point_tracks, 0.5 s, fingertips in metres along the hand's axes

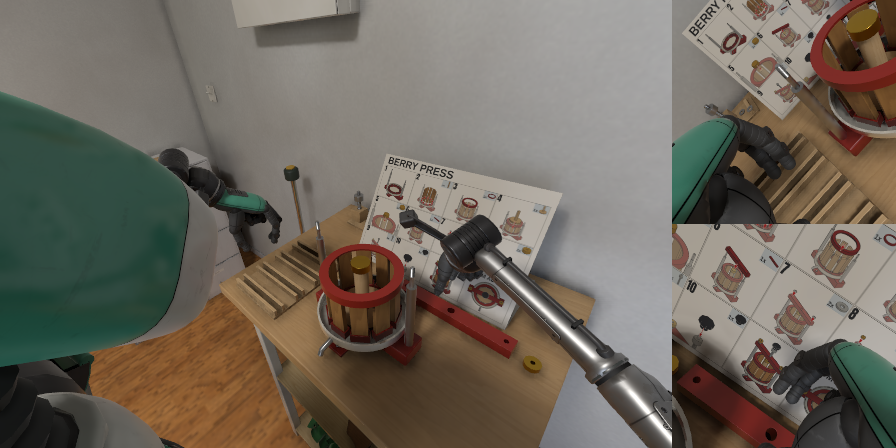R 224 118 632, -9 77 64, 60 -47 65, 43, tips 15 18 124, 24 76 125, 6 75 125, -10 40 66, -21 39 60. L -167 37 666, 9 83 55, -86 34 -37, 44, tips 15 -17 124, 24 -77 126, 6 -77 125, -10 -40 65, -22 -39 59. Base. Camera 580, -10 -83 -54
0: (464.1, 237.4, 0.556)
1: (437.5, 289.4, 0.612)
2: (448.8, 271.4, 0.653)
3 thumb: (0.015, 0.018, 0.124)
4 index: (0.024, 0.076, 0.125)
5 middle: (0.006, 0.075, 0.125)
6 ring: (-0.010, 0.040, 0.066)
7 little: (-0.021, 0.039, 0.060)
10: (244.2, 191.1, 0.600)
11: (244.1, 245.3, 0.655)
12: (272.3, 234.6, 0.678)
13 thumb: (0.015, -0.017, 0.124)
14 index: (0.024, -0.077, 0.126)
15 middle: (0.006, -0.077, 0.125)
16 ring: (-0.010, -0.040, 0.065)
17 little: (-0.022, -0.039, 0.059)
base: (0.000, 0.000, 0.000)

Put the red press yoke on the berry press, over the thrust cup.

0: (470.4, 259.7, 0.581)
1: (445.2, 306.2, 0.642)
2: (460.0, 289.6, 0.676)
7 little: (-0.021, 0.039, 0.059)
10: (244.3, 191.1, 0.600)
11: (244.2, 245.4, 0.655)
12: (272.4, 234.7, 0.678)
13 thumb: (0.015, -0.018, 0.124)
16 ring: (-0.010, -0.040, 0.066)
17 little: (-0.021, -0.039, 0.059)
